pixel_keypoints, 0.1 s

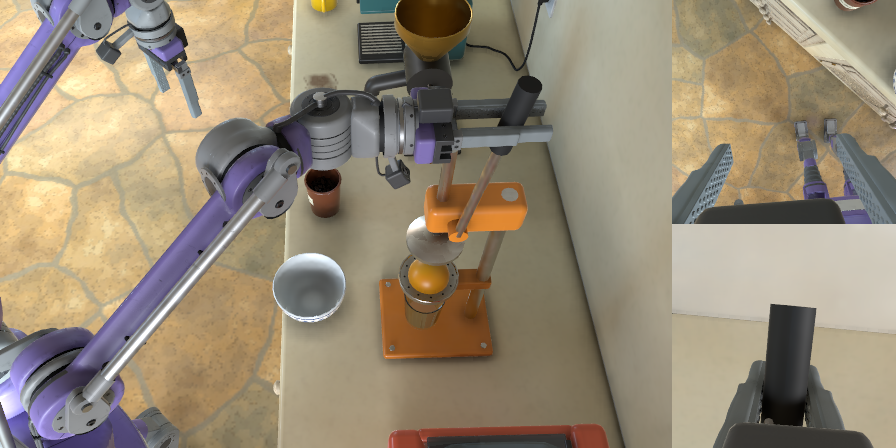R 223 -114 686, 100 -4 -2, 2 84 -54, 26. L -274 -221 1080, 4 54 84, 72 57 -40, 80. Camera 1148, -4 -54 -84

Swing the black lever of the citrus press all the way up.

R596354510701336498704357518 L326229501362331501327290501
